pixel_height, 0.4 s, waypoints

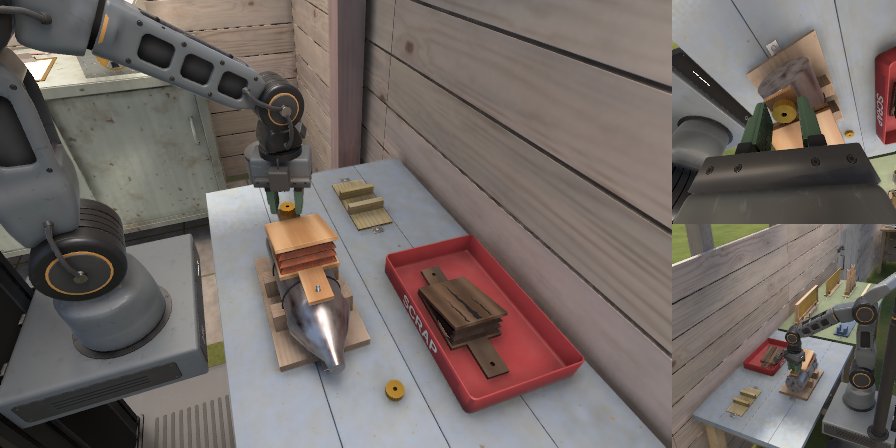R -93 400 536, 0 100 0, 100 0 -2, 33. Camera 564, -1 64 77, 100 1 0

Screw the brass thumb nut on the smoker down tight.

R286202164500396500500
